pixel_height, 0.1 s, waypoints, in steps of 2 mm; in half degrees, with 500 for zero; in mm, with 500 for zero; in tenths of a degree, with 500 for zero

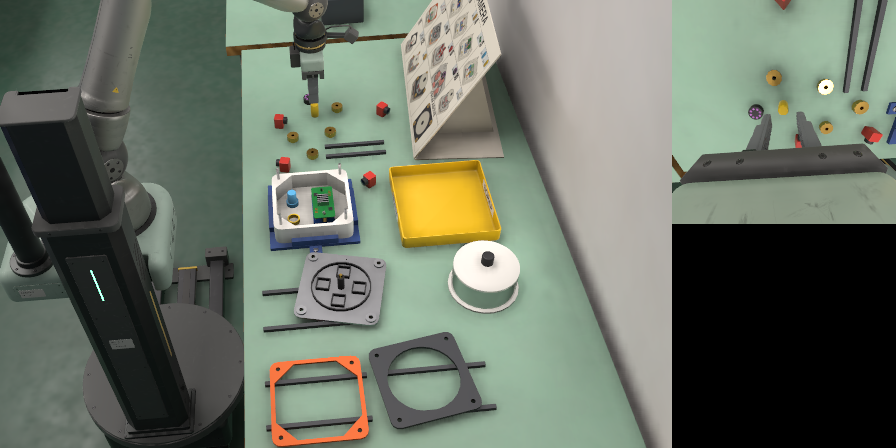R -79 1044 1354, -1 100 0, 8 0 -100, 36. Base. Camera 1912, -2 74 68, 100 3 0

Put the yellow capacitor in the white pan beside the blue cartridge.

R313099422500499501500
